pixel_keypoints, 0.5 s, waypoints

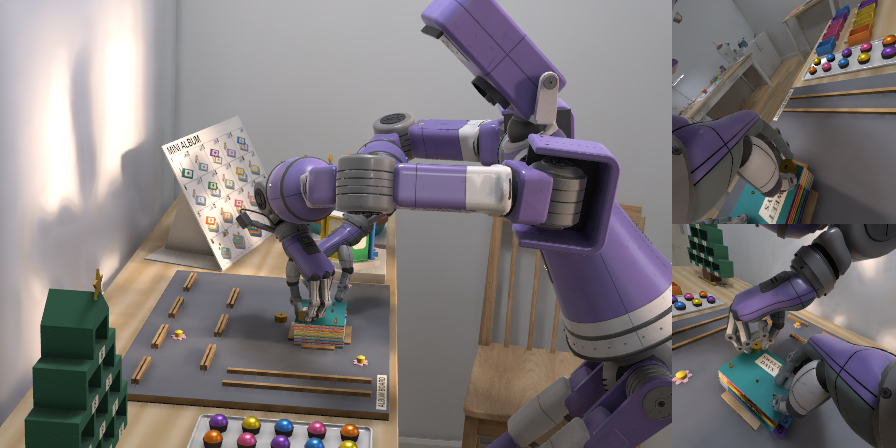R -10 135 1956, 3 100 -5, -96 2 -26, 14, tips 15 33 124, 23 61 125, 6 62 125, -10 41 66. L -55 159 1869, -6 96 28, -71 -23 67, 16, tips 15 -29 124, 24 -61 125, 6 -60 125, -10 -43 56. Base. Camera 763, 6 -96 -28

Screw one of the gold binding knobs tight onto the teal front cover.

R492511500504605501484606500t500500500i500500500m500502501r500500500 L472535500457628495481632505t500503500i500498500m500498500r500500500 B500500500
